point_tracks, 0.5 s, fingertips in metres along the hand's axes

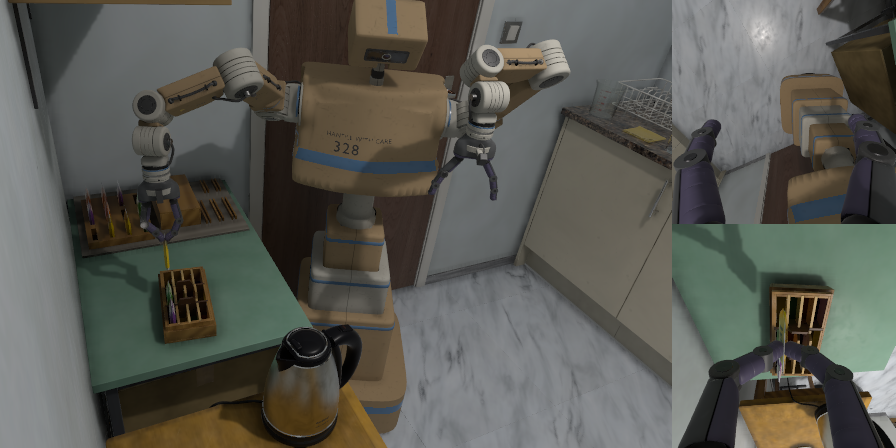R -409 29 1286, -3 90 44, 94 -13 31, 0, tips 0 -7 145, 0 6 146. L 303 -75 1280, -10 83 54, -99 -9 -5, 126, tips 0 75 146, 0 -74 147. Base. Camera 937, 10 -83 -54
0: (157.4, 188.6, 1.232)
1: (159.1, 235.6, 1.282)
2: (167.9, 234.5, 1.289)
3 thumb: (0.000, -0.007, 0.145)
4 index: (0.000, 0.006, 0.146)
10: (474.7, 145.2, 1.215)
11: (432.2, 188.5, 1.276)
12: (492.5, 194.0, 1.284)
13 thumb: (0.000, 0.075, 0.146)
14 index: (0.000, -0.074, 0.147)
base: (0.000, 0.000, 0.000)

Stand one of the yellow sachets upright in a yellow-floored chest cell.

0: (157.7, 199.5, 1.250)
1: (159.4, 245.6, 1.299)
2: (168.0, 244.5, 1.305)
3 thumb: (0.000, 0.013, 0.133)
4 index: (0.000, -0.025, 0.126)
10: (474.7, 145.3, 1.215)
11: (432.2, 188.6, 1.276)
12: (492.5, 194.1, 1.284)
